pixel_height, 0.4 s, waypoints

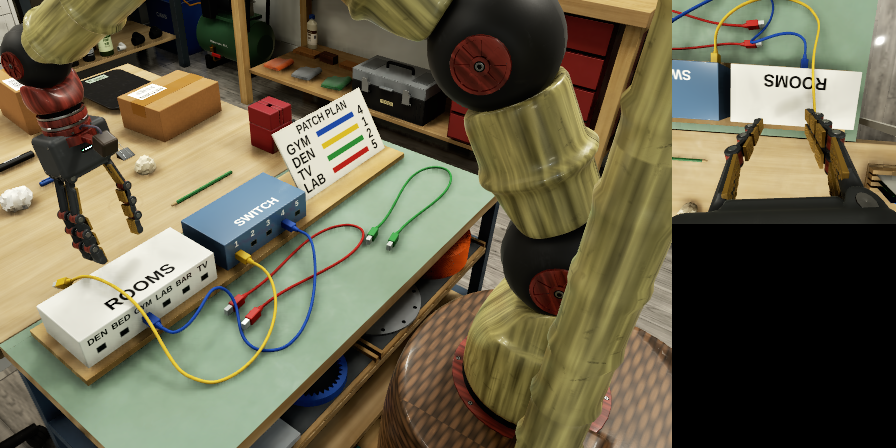R -337 550 699, 15 98 -9, -53 1 -85, 68. Base. Camera 670, 0 60 80, 100 0 0

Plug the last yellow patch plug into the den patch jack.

R056251103495496494500 B500500500
